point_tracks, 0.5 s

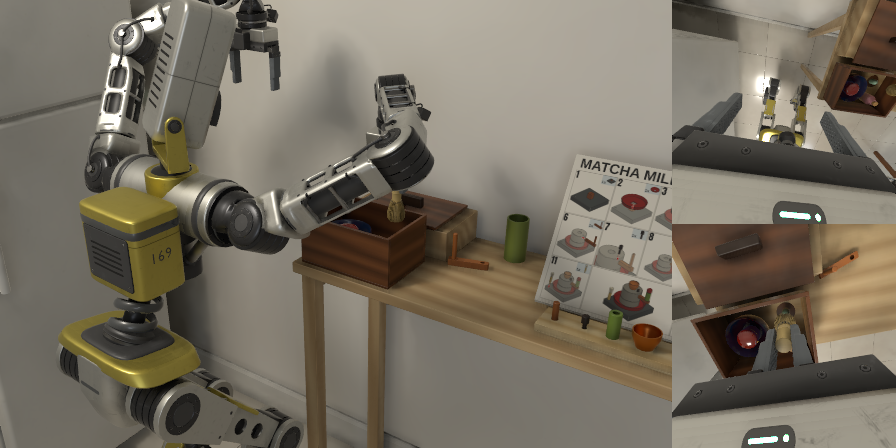R 128 -81 1518, 9 86 50, 81 23 -54, 19. L -182 -323 1640, 1 91 41, 77 25 -58, 110. Base. Camera 733, -1 -91 -41
0: (393.4, 131.6, 1.458)
1: (388.3, 182.6, 1.529)
2: (404.3, 186.4, 1.508)
10: (251.5, 25.7, 1.590)
11: (275.5, 84.1, 1.602)
12: (234.7, 76.2, 1.677)
base: (0.000, 0.000, 0.000)

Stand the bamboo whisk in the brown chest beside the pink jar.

0: (392.2, 170.3, 1.491)
1: (389.6, 218.8, 1.560)
2: (401.4, 221.9, 1.544)
10: (251.7, 25.8, 1.590)
11: (275.7, 84.2, 1.602)
12: (234.8, 76.3, 1.677)
